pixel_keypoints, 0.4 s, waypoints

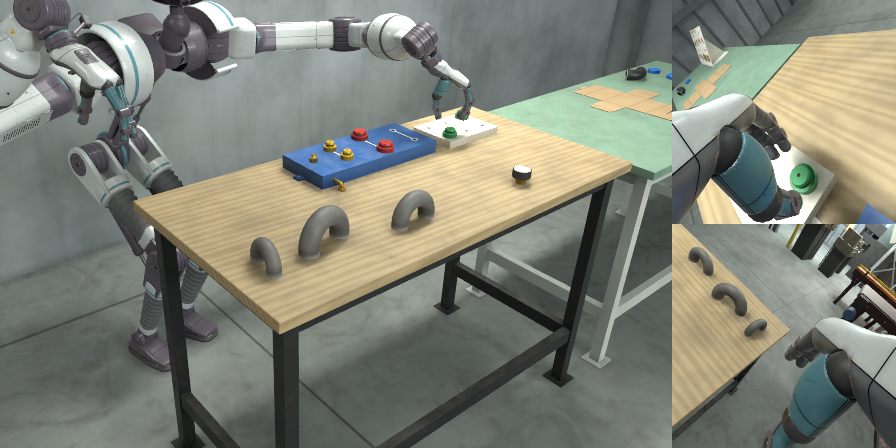R -486 -210 1422, -2 88 48, 84 28 -47, 119, tips 21 -14 152, 30 130 154, 6 130 155. L 354 -341 2085, -4 88 47, -98 6 -20, 54, tips 21 -21 153, 33 -96 155, 9 -95 155. Base. Camera 1640, 2 -88 -48

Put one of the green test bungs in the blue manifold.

R262267500 L616297508602354508623353507t500500500i500500500m500500500 B500500500
